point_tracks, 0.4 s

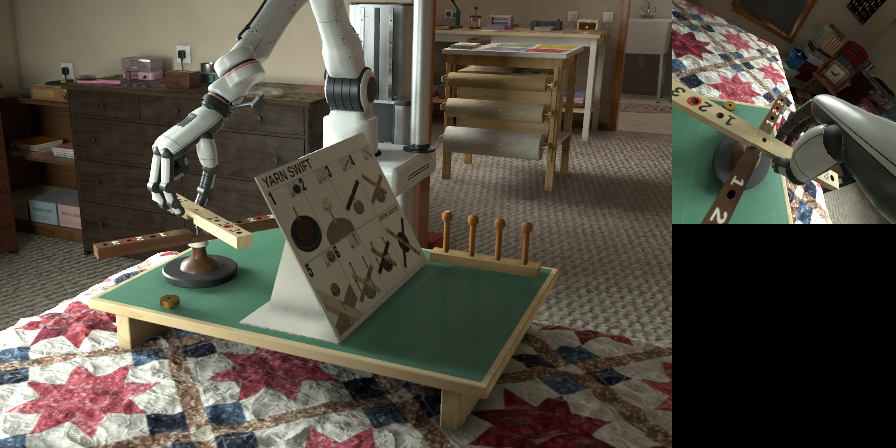R -296 -40 1572, 0 96 27, -85 14 -50, 26, tips 20 42 176, 34 89 178, 9 90 178, -15 61 79, -31 60 73. Base. Camera 1348, 0 -95 -30
0: (183.7, 143.8, 1.539)
1: (197.7, 201.7, 1.583)
2: (176.1, 204.7, 1.560)
3: (0.020, 0.042, 0.176)
4: (0.034, 0.089, 0.178)
5: (0.009, 0.090, 0.178)
6: (-0.015, 0.061, 0.079)
7: (-0.031, 0.060, 0.073)
base: (0.000, 0.000, 0.000)

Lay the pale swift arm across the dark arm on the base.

0: (184.1, 148.3, 1.542)
1: (194.7, 206.5, 1.582)
2: (180.1, 208.6, 1.567)
3: (0.024, 0.076, 0.164)
4: (0.031, 0.072, 0.172)
5: (0.008, 0.073, 0.171)
6: (-0.015, 0.062, 0.079)
7: (-0.030, 0.059, 0.073)
